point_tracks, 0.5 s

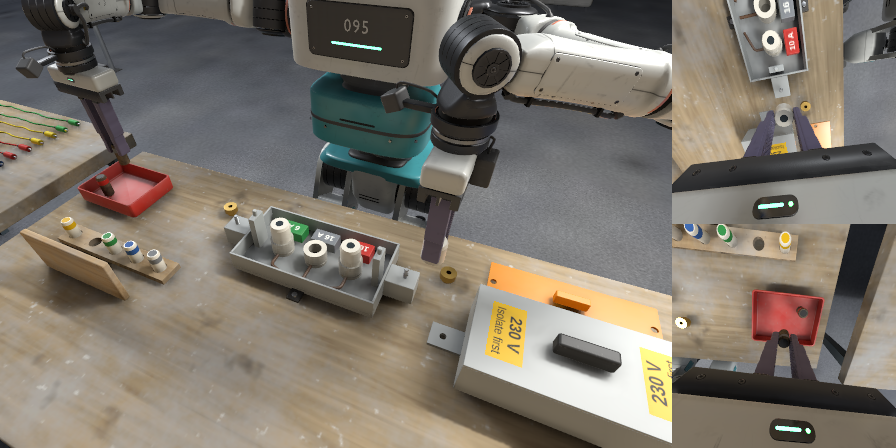R -463 -163 790, 2 73 68, -89 -30 35, 20. L 143 27 534, 3 73 68, 45 -62 65, 34. Base. Camera 521, -2 -73 -68
0: (89.9, 90.8, 0.708)
1: (123.0, 148.1, 0.783)
2: (110.0, 143.8, 0.797)
10: (450.3, 173.2, 0.452)
11: (439.8, 230.2, 0.551)
12: (429.3, 254.9, 0.516)
base: (0.000, 0.000, 0.000)

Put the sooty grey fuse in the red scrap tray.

0: (101.2, 116.1, 0.742)
1: (131.3, 168.1, 0.819)
2: (119.9, 164.6, 0.830)
10: (450.4, 172.9, 0.452)
11: (439.0, 232.1, 0.548)
12: (430.5, 252.2, 0.519)
